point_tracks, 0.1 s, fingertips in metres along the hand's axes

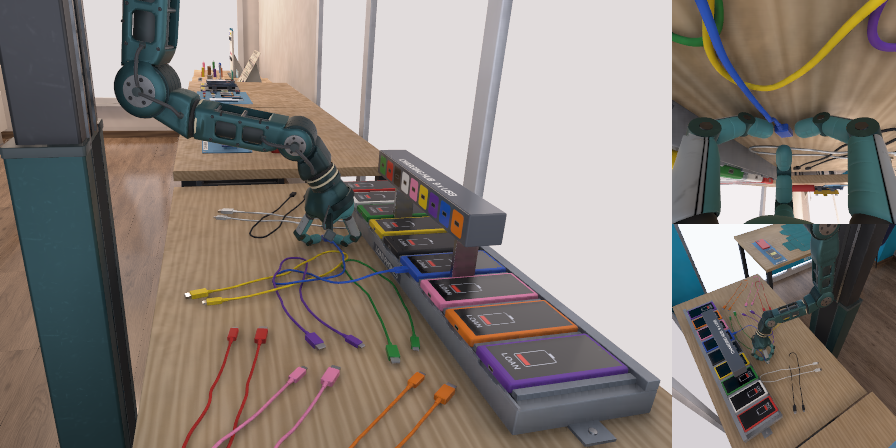R -19 27 1049, -6 64 77, -87 -41 27, 28, tips 0 -22 136, 19 11 137, -19 11 136. Base. Camera 412, 4 -93 -36
0: (328.4, 196.6, 0.957)
1: (335.6, 241.0, 1.043)
2: (315.6, 231.4, 1.056)
3 thumb: (0.000, -0.022, 0.136)
4 index: (0.019, 0.011, 0.137)
5 middle: (-0.019, 0.011, 0.136)
base: (0.000, 0.000, 0.000)

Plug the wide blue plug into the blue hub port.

0: (330.0, 195.8, 0.961)
1: (335.7, 240.9, 1.046)
2: (315.1, 232.1, 1.056)
5 middle: (-0.019, 0.011, 0.137)
